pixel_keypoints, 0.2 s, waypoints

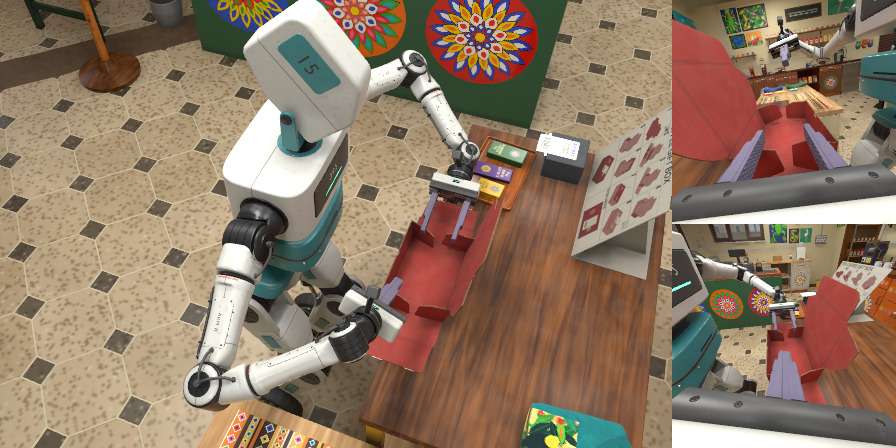R 134 135 1406, 42 -34 84, 83 51 -21, 0. L 269 23 1649, -37 83 -41, -92 -28 26, 71. Base. Camera 2233, -2 -62 -78

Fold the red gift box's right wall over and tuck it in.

R527640492548592486554600487 L614458505584507506619522506 B500500500
